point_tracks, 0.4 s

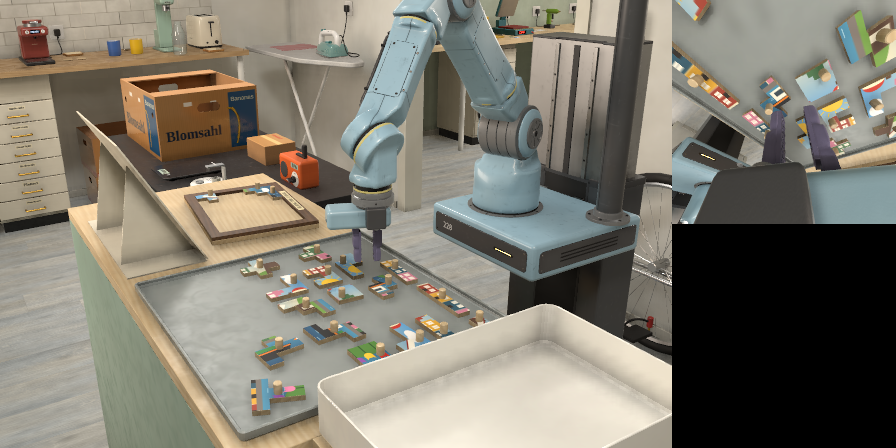R 63 49 1182, 3 93 36, -99 6 -8, 21. Base. Camera 1417, -2 -93 -36
0: (371.7, 184.5, 1.139)
1: (384.1, 251.3, 1.184)
2: (360.3, 252.8, 1.180)
base: (0.000, 0.000, 0.000)

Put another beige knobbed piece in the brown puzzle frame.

0: (405.3, 207.2, 1.039)
1: (416.2, 278.2, 1.087)
2: (392.1, 282.3, 1.075)
